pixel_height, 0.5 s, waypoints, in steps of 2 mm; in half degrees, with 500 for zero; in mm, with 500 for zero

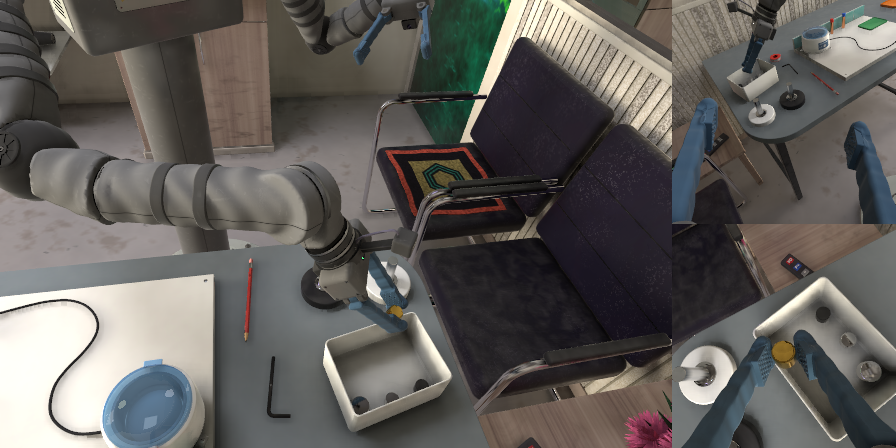R 129 528 321, 59 80 -7, -14 2 -99, 20. L 136 347 792, -27 36 -89, -85 34 39, 124. Camera 1390, 6 73 68, 100 -8 0

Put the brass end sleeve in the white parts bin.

R397361396499511509480 L390052521500500500500
